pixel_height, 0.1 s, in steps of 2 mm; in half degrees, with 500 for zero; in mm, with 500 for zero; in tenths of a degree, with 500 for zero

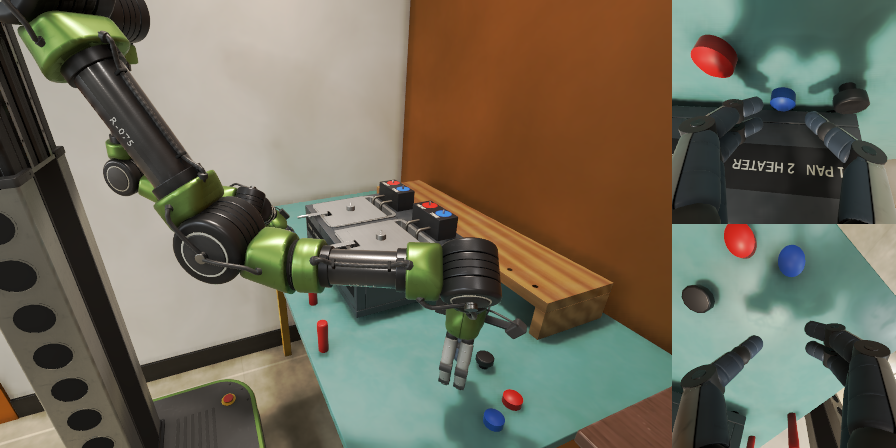R 192 483 443, -2 100 -2, -46 -3 -89, 43, tips 0 -31 146, 12 29 146, -12 30 147. L -118 516 929, 58 81 12, -23 2 97, 43, tips 0 31 146, 12 -29 147, -12 -29 147. Base. Camera 1321, -1 43 90, 100 3 0

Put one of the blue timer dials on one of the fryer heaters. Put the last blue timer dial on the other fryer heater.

R489391410499510499499t500501500i500500500m500500500 L300247402500500500501t500500500i500500500m500500500 B500500500
